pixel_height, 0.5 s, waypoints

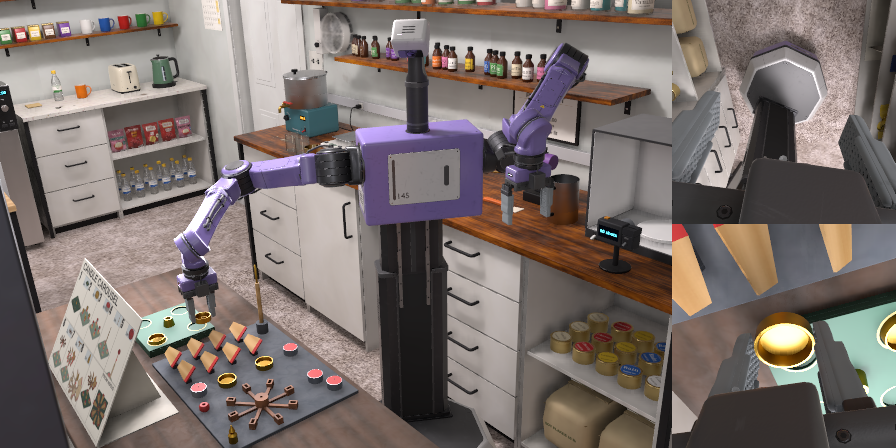R -417 896 1616, -3 100 7, -88 1 -48, 44. L 413 630 1529, 0 100 0, -94 0 -34, 94. Base. Camera 987, -2 38 93, 100 7 0

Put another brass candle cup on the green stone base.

R182302085505572499495 L526213357 B500500500
